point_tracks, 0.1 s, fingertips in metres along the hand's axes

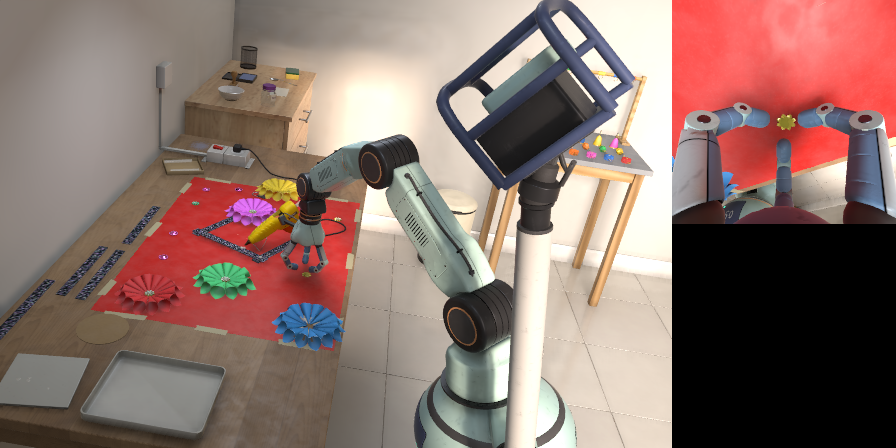R -89 121 1836, -13 88 46, 90 -9 43, 36, tips 0 -26 132, 22 13 133, -22 13 133. Base. Camera 1722, 13 -88 -45
0: (307.8, 228.9, 1.781)
1: (293.7, 268.0, 1.824)
2: (312.1, 265.6, 1.848)
3 thumb: (0.000, -0.026, 0.132)
4 index: (0.022, 0.013, 0.133)
5 middle: (-0.022, 0.013, 0.133)
base: (0.000, 0.000, 0.000)

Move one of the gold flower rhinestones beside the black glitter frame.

0: (308.2, 229.3, 1.781)
1: (294.6, 268.4, 1.825)
2: (312.0, 266.1, 1.848)
3 thumb: (0.000, -0.022, 0.132)
4 index: (0.020, 0.012, 0.133)
5 middle: (-0.020, 0.012, 0.133)
